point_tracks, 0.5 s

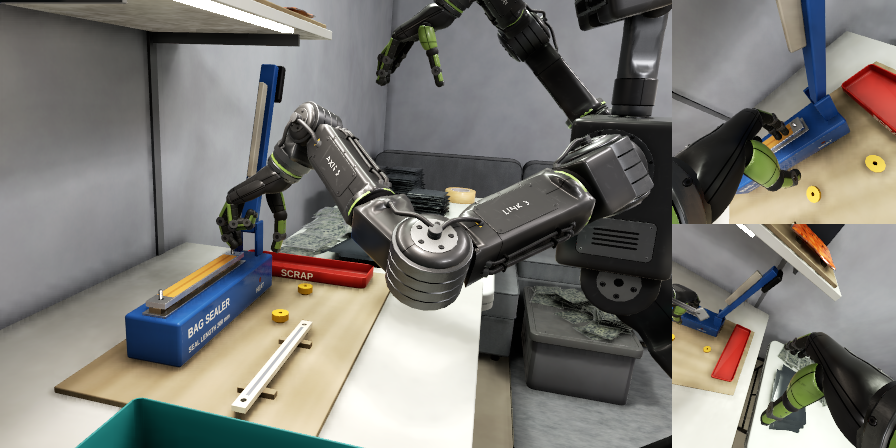R 140 -274 1004, -4 97 25, -87 -16 46, 96, tips 15 -12 123, 21 106 124, 4 106 125, -13 107 122, -28 104 102. L -135 30 885, -4 97 25, 96 11 -26, 57, tips 15 -11 124, 23 -82 125, 6 -82 125, -10 -40 66, -21 -39 60. Base. Camera 385, 4 -97 -25
0: (413.7, 10.8, 0.974)
1: (438.1, 79.4, 0.977)
2: (380.7, 77.4, 1.031)
3: (0.015, -0.012, 0.123)
4: (0.021, 0.106, 0.124)
5: (0.004, 0.106, 0.125)
6: (-0.013, 0.107, 0.122)
7: (-0.028, 0.104, 0.102)
10: (254.5, 169.9, 0.855)
11: (275.6, 243.8, 0.875)
12: (233.5, 238.5, 0.895)
13: (0.015, -0.011, 0.124)
14: (0.023, -0.082, 0.125)
15: (0.006, -0.082, 0.125)
16: (-0.010, -0.040, 0.066)
17: (-0.021, -0.039, 0.060)
base: (0.000, 0.000, 0.000)

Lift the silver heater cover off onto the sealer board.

0: (413.7, 10.9, 0.974)
1: (438.1, 79.4, 0.977)
2: (380.7, 77.5, 1.031)
10: (202.6, 174.9, 0.791)
11: (226.3, 254.7, 0.811)
12: (182.2, 248.5, 0.831)
14: (0.024, -0.082, 0.125)
15: (0.007, -0.083, 0.125)
